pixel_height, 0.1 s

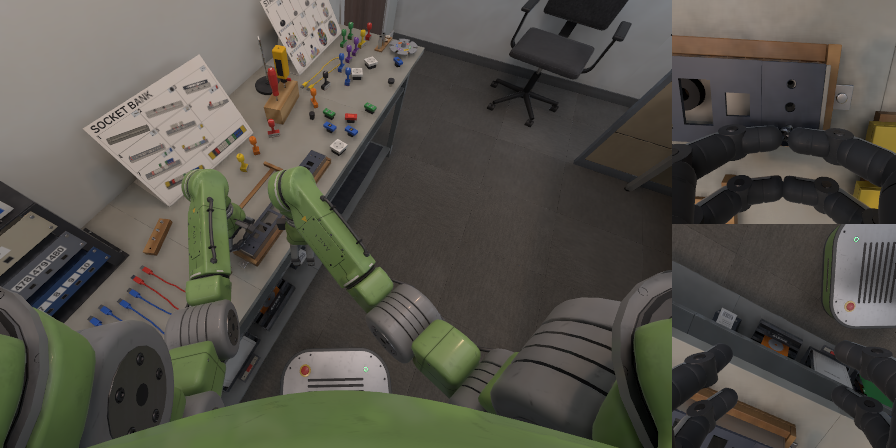R -82 686 320, 0 100 0, 2 0 -100, 71, tips 18 -44 147, 18 44 146, -18 44 146, -18 -44 146. L -286 749 372, 0 100 0, -45 0 -89, 3, tips 18 10 130, 18 -9 132, -18 -7 130, -18 6 130. Base. Camera 801, 0 87 49, 100 0 0

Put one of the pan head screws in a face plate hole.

R304244115500500500501t500500500i500500500m500500500r500500500 L239238051500500500497t500498499i500505498m500503498r500497498 B500500500
